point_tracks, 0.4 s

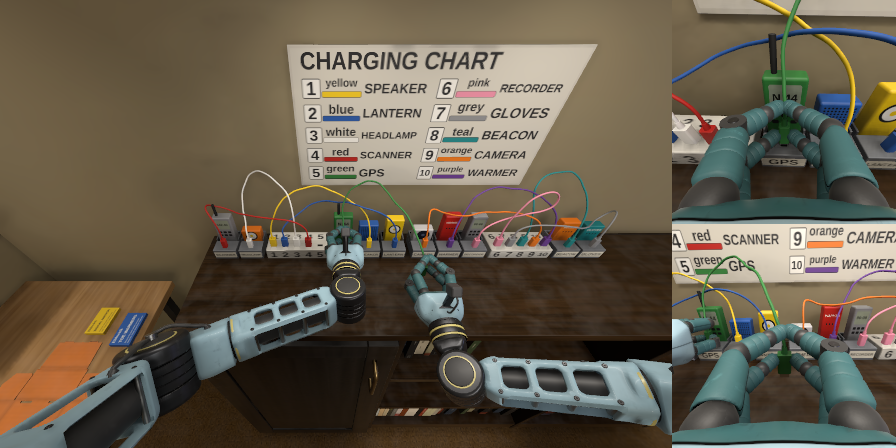R 194 91 579, -1 -68 73, 100 0 1, 0, tips 19 -2 130, 19 6 132, -19 14 131, -19 -13 131. L 19 31 691, -2 -49 87, 100 -2 1, 0, tips 19 4 131, 19 -6 131, -19 -11 130, -19 11 131. Base. Head 0 43. Camera 571, 0 -73 -68
0: (441.2, 317.1, 0.491)
1: (420.1, 265.0, 0.579)
2: (429.3, 264.9, 0.579)
3: (0.019, -0.002, 0.130)
4: (0.019, 0.006, 0.132)
5: (-0.019, 0.014, 0.131)
6: (-0.019, -0.013, 0.131)
10: (344.7, 264.1, 0.587)
11: (346.2, 234.9, 0.691)
12: (338.5, 235.1, 0.691)
13: (0.019, 0.004, 0.131)
14: (0.019, -0.006, 0.131)
15: (-0.019, -0.011, 0.130)
16: (-0.019, 0.011, 0.131)
base: (0.000, 0.000, 0.000)
head: (0.001, 0.750)

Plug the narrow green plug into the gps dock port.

3: (0.019, 0.024, 0.111)
4: (0.019, -0.035, 0.097)
5: (-0.019, -0.025, 0.103)
6: (-0.019, 0.026, 0.103)
10: (345.8, 270.7, 0.590)
11: (346.7, 235.9, 0.686)
12: (338.7, 236.0, 0.686)
13: (0.019, -0.025, 0.111)
14: (0.019, 0.034, 0.099)
15: (-0.019, 0.028, 0.101)
16: (-0.019, -0.029, 0.101)
head: (0.002, 0.750)
